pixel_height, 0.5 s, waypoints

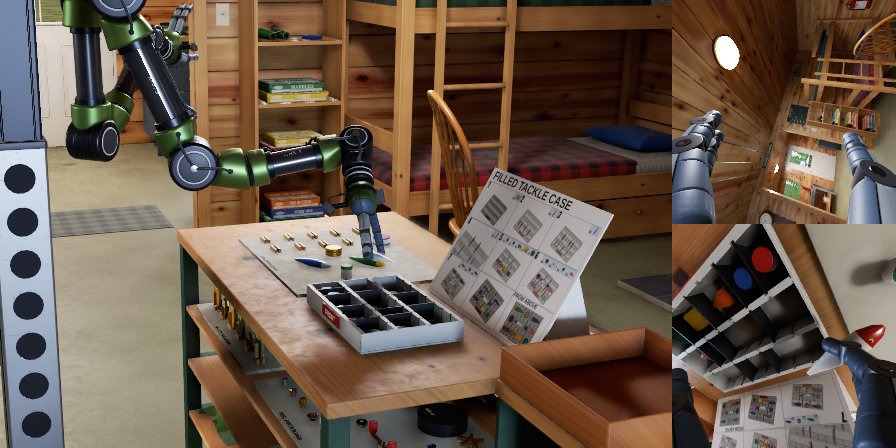R 84 615 2029, 20 96 -19, 12 17 98, 126, tips 0 -104 126, 12 49 146, -12 76 146. L -407 240 2921, 35 -29 89, 10 96 27, 126, tips 0 75 145, 12 -74 147, -12 -74 147. Base. Camera 718, 0 26 97, 100 -1 0

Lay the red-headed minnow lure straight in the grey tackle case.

R363280088500544500500t500501500i500506499m500493503 L189032478500500500500i500500500m500500500 B500500500
